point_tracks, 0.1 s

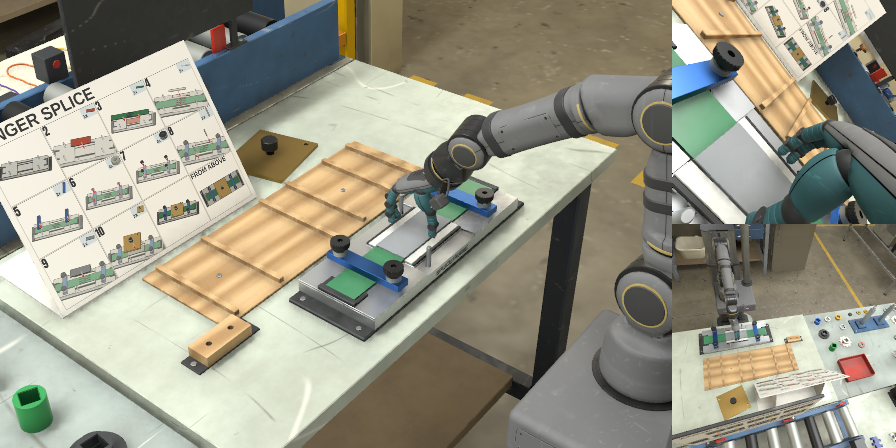R 124 -2 1551, 7 78 62, -77 -35 53, 62, tips 13 2 105, 20 76 106, 5 77 105. Base. Camera 953, -2 -81 -58
0: (410.0, 160.9, 1.476)
1: (432.8, 230.9, 1.529)
2: (391.6, 213.0, 1.573)
3: (0.013, 0.002, 0.105)
4: (0.020, 0.076, 0.106)
5: (0.005, 0.077, 0.105)
base: (0.000, 0.000, 0.000)

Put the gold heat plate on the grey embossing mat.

0: (410.5, 143.6, 1.459)
1: (433.7, 215.0, 1.511)
2: (391.9, 197.4, 1.555)
4: (0.020, 0.077, 0.106)
